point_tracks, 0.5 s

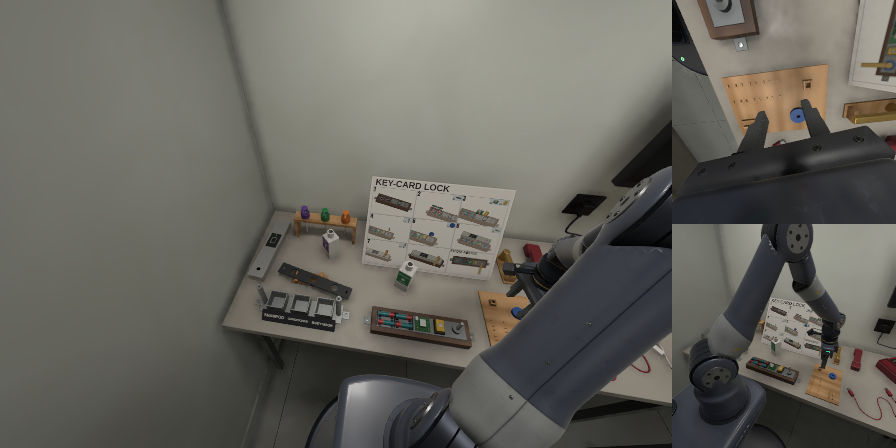R 493 217 694, -1 67 74, -1 -74 67, 49. Base. Camera 768, 0 -68 -73
0: (543.0, 280.3, 0.605)
1: (522.6, 315.2, 0.670)
2: (510.2, 291.0, 0.717)
base: (0.000, 0.000, 0.000)

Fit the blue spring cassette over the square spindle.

0: (548.6, 286.2, 0.661)
1: (530.7, 317.9, 0.726)
2: (516.8, 295.4, 0.772)
